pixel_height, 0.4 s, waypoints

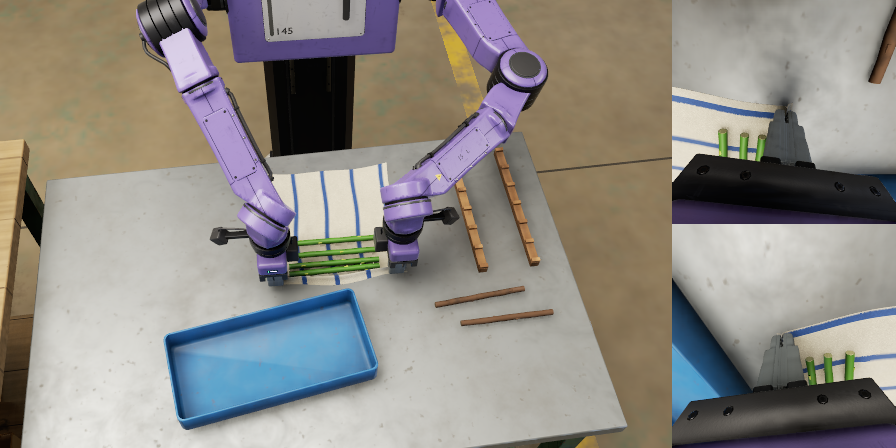R -103 1190 664, 1 100 0, -10 0 100, 2. L 121 1190 692, 0 100 0, 10 0 -100, 2. Base. Camera 1209, 1 84 55, 100 -1 0

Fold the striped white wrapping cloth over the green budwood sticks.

R274274030500500500498 L395261029500500500503 B500500500
